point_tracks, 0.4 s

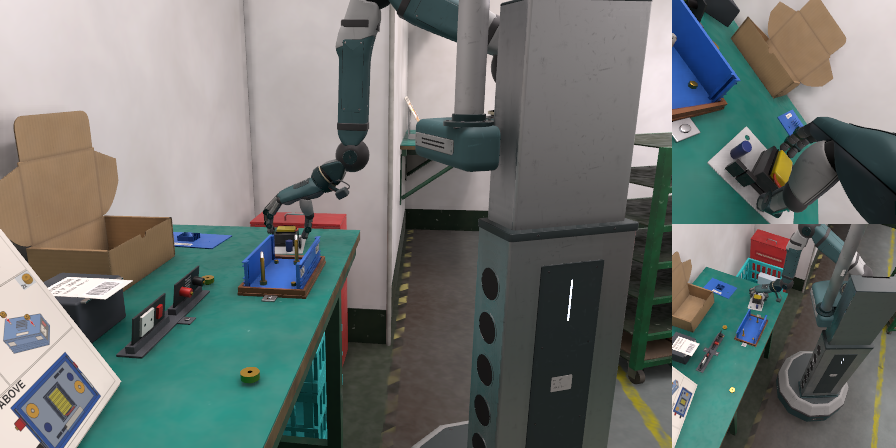R -114 15 1273, -19 89 41, -98 -19 -4, 66, tips 15 7 125, 21 87 126, 4 87 126. Base. Camera 376, -1 -97 -26
0: (294.9, 182.6, 1.225)
1: (304.7, 232.9, 1.275)
2: (269.1, 226.1, 1.271)
3: (0.015, 0.007, 0.125)
4: (0.021, 0.087, 0.126)
5: (0.004, 0.087, 0.126)
base: (0.000, 0.000, 0.000)

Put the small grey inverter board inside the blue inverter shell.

0: (295.1, 182.4, 1.225)
1: (303.1, 232.4, 1.275)
2: (270.8, 226.3, 1.271)
3: (0.015, 0.011, 0.125)
4: (0.021, 0.084, 0.126)
5: (0.004, 0.082, 0.126)
